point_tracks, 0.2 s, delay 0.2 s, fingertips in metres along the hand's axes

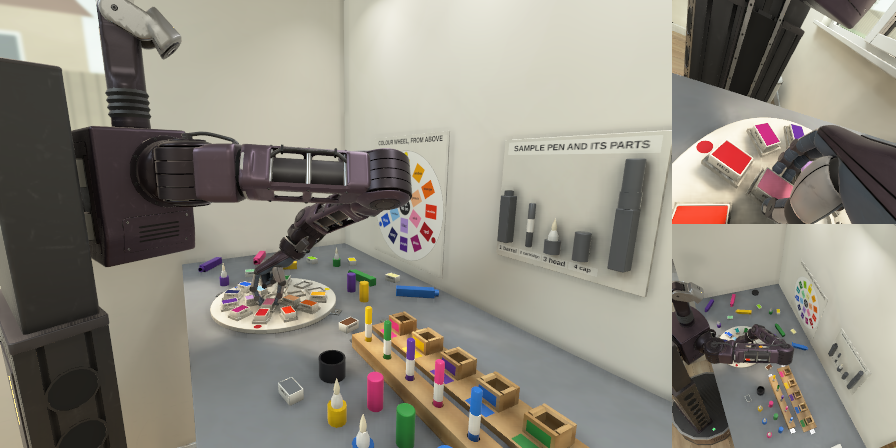R -154 174 772, 0 100 0, -100 0 8, 22, tips 12 21 105, 20 56 105, 6 55 105, -9 36 47, -18 36 43. Base. Camera 349, -1 -98 -19
0: (267.4, 246.7, 0.772)
1: (276.5, 299.3, 0.771)
2: (258.5, 299.0, 0.774)
3 thumb: (0.012, 0.021, 0.105)
4 index: (0.020, 0.056, 0.105)
5 middle: (0.006, 0.055, 0.105)
6 ring: (-0.009, 0.036, 0.047)
7 little: (-0.018, 0.036, 0.043)
base: (0.000, 0.000, 0.000)

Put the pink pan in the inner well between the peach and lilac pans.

0: (267.7, 247.0, 0.771)
1: (280.3, 299.7, 0.770)
2: (255.4, 299.3, 0.774)
3 thumb: (0.012, 0.014, 0.104)
4 index: (0.020, 0.063, 0.105)
5 middle: (0.006, 0.066, 0.105)
6 ring: (-0.009, 0.034, 0.052)
7 little: (-0.017, 0.033, 0.047)
